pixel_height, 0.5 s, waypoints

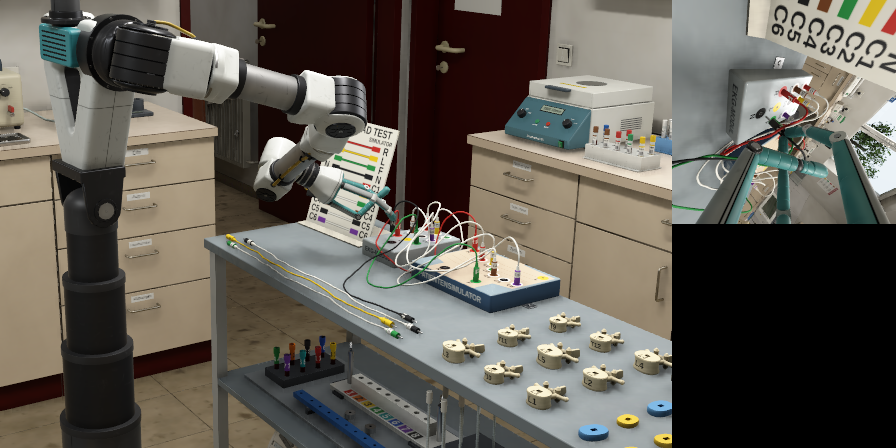R 133 664 2298, 86 49 13, 48 -87 13, 33, tips 0 53 154, 7 4 198, -7 3 198. Base. Camera 763, 0 28 96, 100 -2 0

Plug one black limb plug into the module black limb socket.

R388223084495500497485i492498497m508501498
